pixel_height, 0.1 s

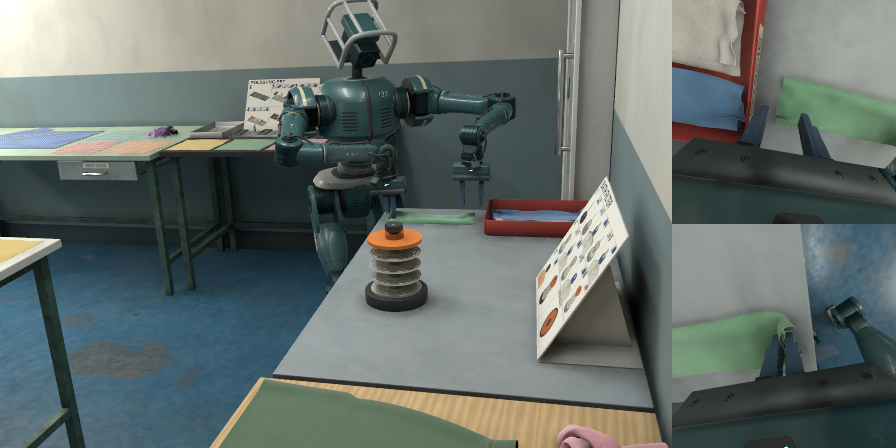R 135 698 2208, 7 100 -2, -96 7 26, 6. L 382 648 2136, -1 100 0, -96 -1 27, 42. Base. Camera 712, -2 31 95, 100 6 0

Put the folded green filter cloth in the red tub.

R390215008500500501499 L469206045501500504500 B500500500
